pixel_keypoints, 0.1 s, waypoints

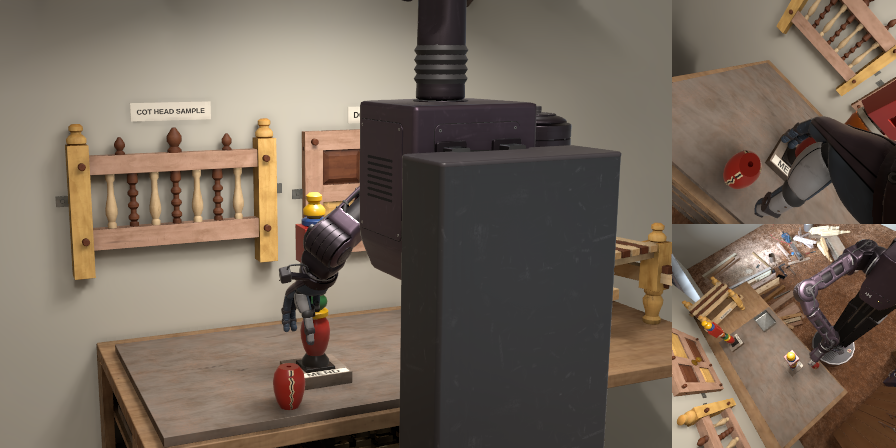R -64 190 1544, 0 98 18, -44 -16 88, 73, tips 12 -4 104, 20 82 105, 5 82 105, -8 34 55, -18 33 50. Base. Camera 631, 0 -98 -19

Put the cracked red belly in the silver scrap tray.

R452586502466695504441673501t500500500i500500500m500500500r500501499l500500500 B500500500
